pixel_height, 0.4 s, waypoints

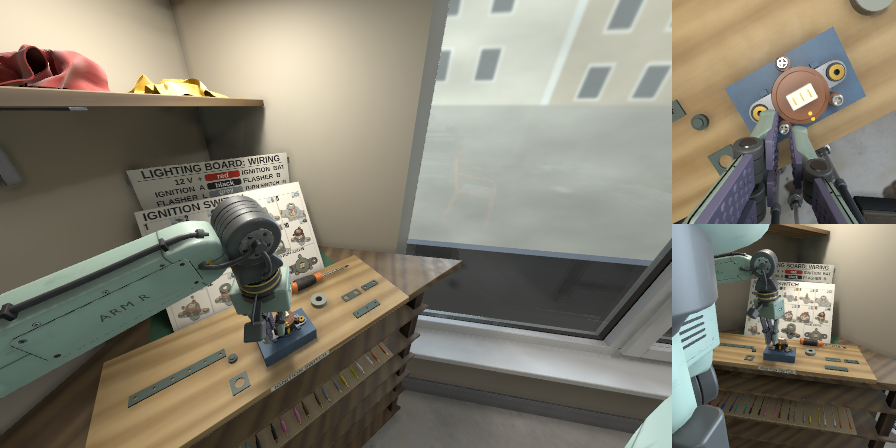R -119 381 291, -2 99 17, 100 0 10, 8. Base. Camera 484, 0 47 88, 100 0 0

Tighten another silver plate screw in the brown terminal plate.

R271327103500567499504 B500500500
